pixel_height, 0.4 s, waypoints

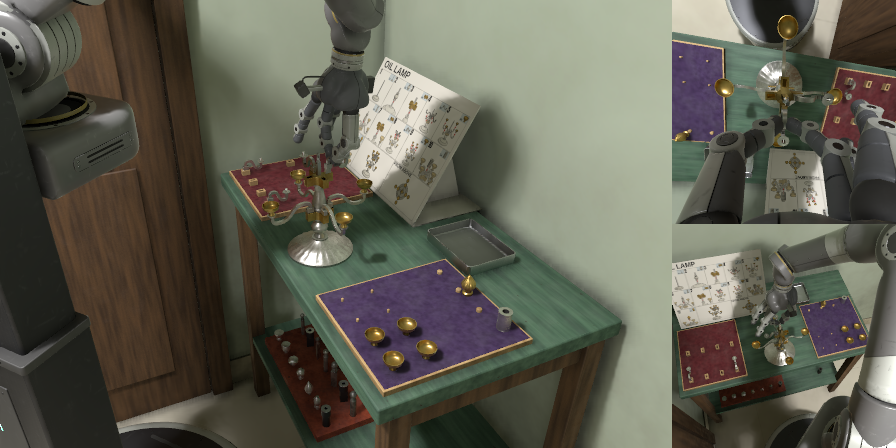R -7 493 1102, -14 99 1, -49 -8 87, 0, tips 0 -12 175, 30 96 176, 0 12 177, -30 94 177. Base. Camera 712, 0 51 86, 100 1 0

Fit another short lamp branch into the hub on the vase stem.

R333153216500500500499t500511495i500500500m500483492r500500500 B500500500
